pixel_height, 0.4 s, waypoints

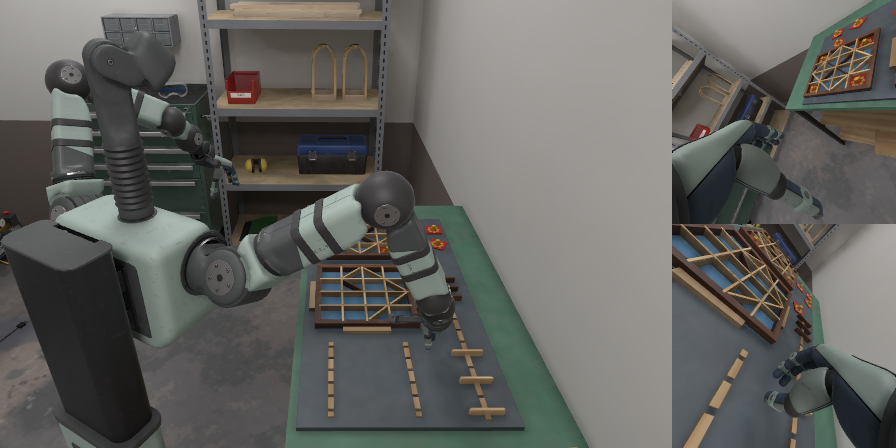R 218 763 837, 2 100 0, 28 0 96, 17, tips 12 25 105, 20 54 105, 5 54 105, -8 34 55. L -312 581 1255, 0 100 0, -49 0 -87, 81, tips 13 10 103, 18 -89 104, 3 -89 105, -11 -90 102. Base. Camera 834, 0 48 88, 100 -1 0

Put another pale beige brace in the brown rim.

R483391063501470502500t500500500i500500500m500499500r500500500 L224188253500500500500 B500500500
